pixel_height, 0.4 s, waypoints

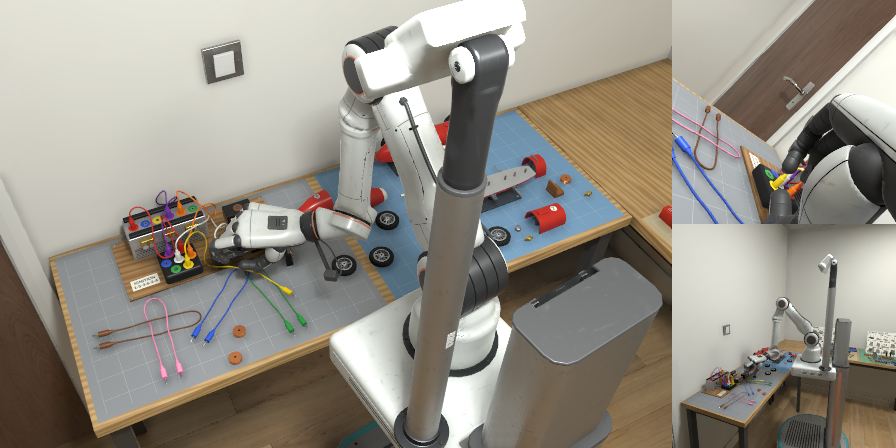R -232 1182 1003, -58 81 11, -81 -57 -10, 9, tips 24 45 155, 25 89 157, 9 62 105, -14 57 93, -30 55 84. Base. Camera 1269, -1 73 69, 100 1 0

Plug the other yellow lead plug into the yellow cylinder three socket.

R256265072467456482499t500500500i500500500m500500499r500500500l500500500 B500500500
